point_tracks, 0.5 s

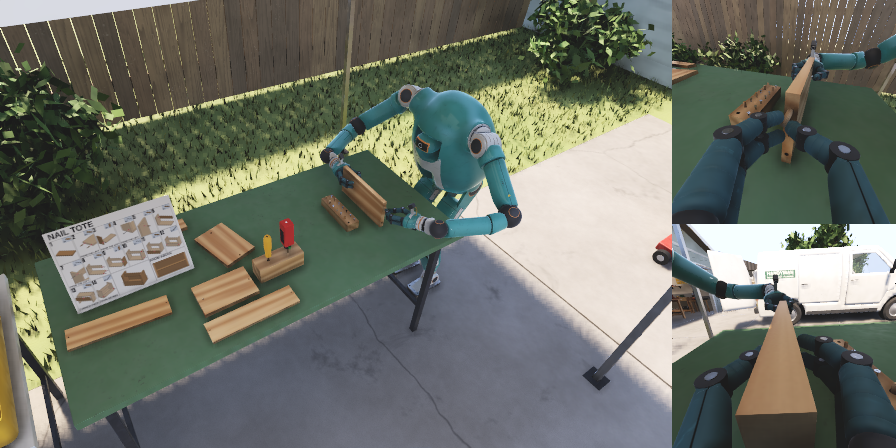R 87 -189 2052, 55 60 -59, -84 34 -43, 28, tips 0 -23 146, 12 22 147, -12 22 147. L 224 -50 1899, -74 -30 59, 66 -49 57, 0, tips 0 10 145, 12 -8 147, -12 -6 145. Base. Camera 1359, 5 -73 -68
0: (339.5, 167.4, 2.122)
1: (358.5, 179.7, 2.062)
2: (349.8, 182.9, 2.041)
3: (0.000, -0.023, 0.146)
4: (0.012, 0.022, 0.147)
5: (-0.012, 0.022, 0.147)
10: (412.7, 219.7, 1.828)
11: (389.9, 210.0, 1.905)
12: (387.0, 212.2, 1.893)
13: (0.000, 0.010, 0.145)
14: (0.012, -0.008, 0.147)
15: (-0.012, -0.006, 0.145)
base: (0.000, 0.000, 0.000)

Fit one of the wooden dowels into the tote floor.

0: (339.6, 167.4, 2.122)
1: (358.5, 179.7, 2.062)
2: (349.8, 182.9, 2.041)
4: (0.012, 0.022, 0.146)
5: (-0.012, 0.023, 0.147)
10: (412.0, 219.3, 1.830)
11: (389.4, 209.5, 1.908)
12: (386.3, 212.0, 1.895)
13: (0.000, 0.012, 0.145)
14: (0.012, -0.010, 0.147)
15: (-0.012, -0.008, 0.145)
